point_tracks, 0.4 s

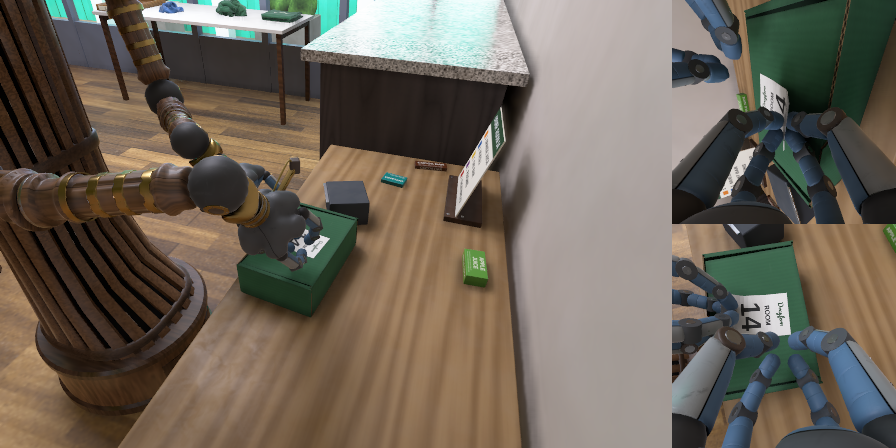R -77 39 800, 31 33 89, 27 87 -41, 22, tips 0 -21 179, 21 0 179, 0 21 179, -20 0 179. L -121 5 910, 73 68 12, -67 74 -6, 9, tips 0 14 178, 14 0 178, 0 -14 179, -14 0 179. Base. Camera 1465, 3 -80 -60
0: (270.4, 222.6, 0.693)
1: (294.6, 232.8, 0.809)
2: (299.4, 251.4, 0.791)
3: (0.000, -0.021, 0.179)
4: (0.021, 0.000, 0.179)
5: (0.000, 0.021, 0.179)
6: (-0.020, 0.000, 0.179)
10: (243.8, 189.6, 0.895)
11: (278.6, 229.8, 0.909)
12: (287.2, 220.6, 0.911)
13: (0.000, 0.014, 0.178)
14: (0.014, 0.000, 0.178)
15: (0.000, -0.014, 0.179)
16: (-0.014, 0.000, 0.179)
base: (0.000, 0.000, 0.000)

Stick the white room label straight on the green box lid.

0: (284.4, 210.5, 0.742)
1: (304.4, 221.4, 0.859)
2: (309.6, 238.5, 0.842)
6: (-0.021, 0.000, 0.179)
10: (242.8, 191.4, 0.892)
11: (279.3, 230.2, 0.910)
12: (287.7, 220.2, 0.913)
13: (0.000, 0.016, 0.179)
16: (-0.014, 0.000, 0.178)
